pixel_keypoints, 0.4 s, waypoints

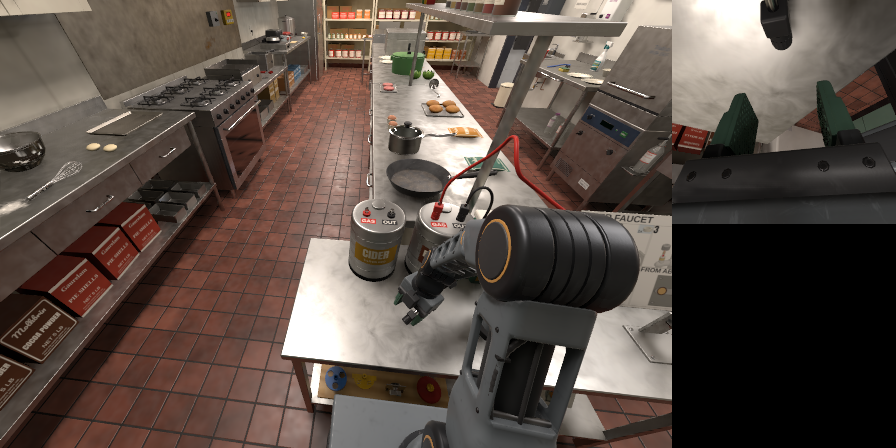R 202 238 700, -21 75 63, 54 62 -57, 58. Base. Camera 1528, 0 -74 -67

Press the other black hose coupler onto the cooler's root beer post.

R591588533564614517580642527 B500500500
